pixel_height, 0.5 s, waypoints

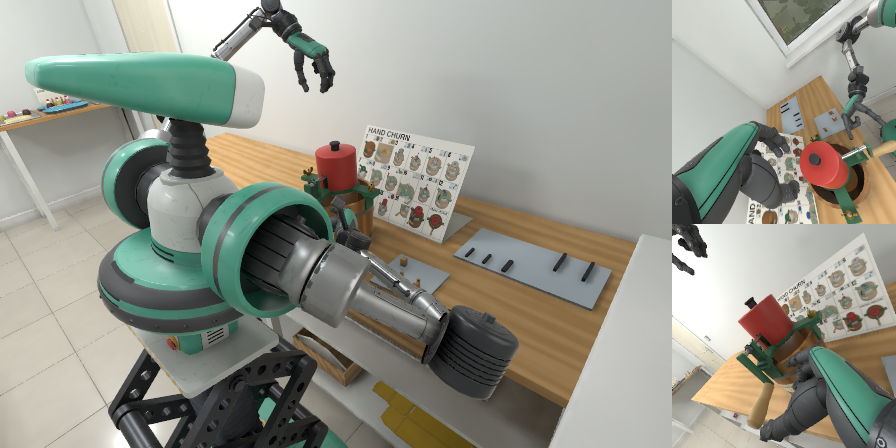R -81 490 842, -75 26 61, 63 -1 78, 63, tips 15 -6 124, 15 100 125, 6 44 74, -10 40 65, -21 39 59. L -74 200 1048, 4 100 2, -86 3 51, 43, tips 15 -18 124, 23 -75 125, 6 -76 126, -10 -40 66, -22 -39 59. Base. Camera 669, -5 52 86, 100 9 0

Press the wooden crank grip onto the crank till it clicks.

R346176269489496450501t500499500i500501500m500500500r500500500l501500500 L312073503500500500501t500500500i500500500m500500500r500499500l500500500 B500500500
